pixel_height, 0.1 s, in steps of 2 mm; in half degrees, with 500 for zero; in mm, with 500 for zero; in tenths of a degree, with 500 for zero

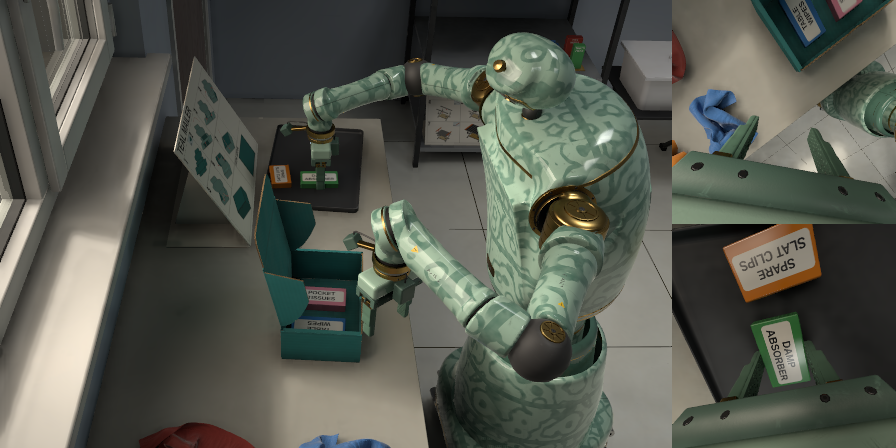R 3 1202 1661, 1 100 0, -5 0 100, 55. L 125 1022 996, 0 100 0, 79 0 62, 69. Base. Camera 1941, 2 63 78, 100 -4 0

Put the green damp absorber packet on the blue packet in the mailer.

R319176370500500500496 L385318459 B500500500
